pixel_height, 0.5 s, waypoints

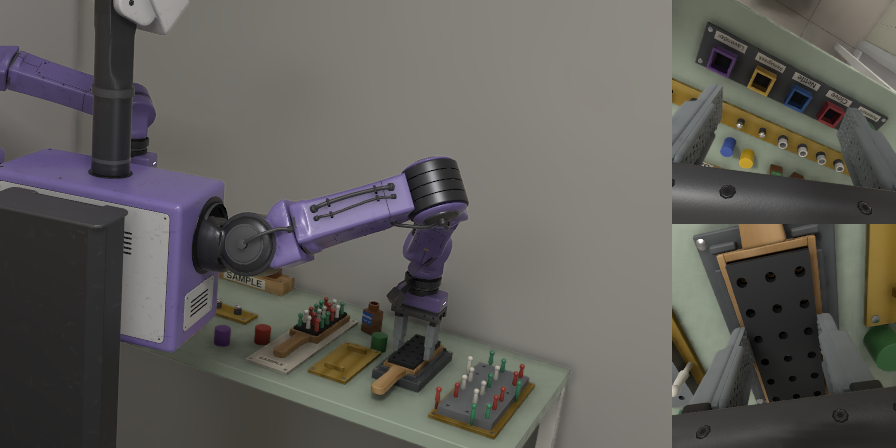R 232 799 1738, 1 100 2, -89 0 46, 52. L -343 615 1836, 0 100 0, -99 0 17, 94. Base. Camera 847, 3 31 95, 99 -10 0

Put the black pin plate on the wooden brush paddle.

R412349044498500500490 L127212232 B500500500
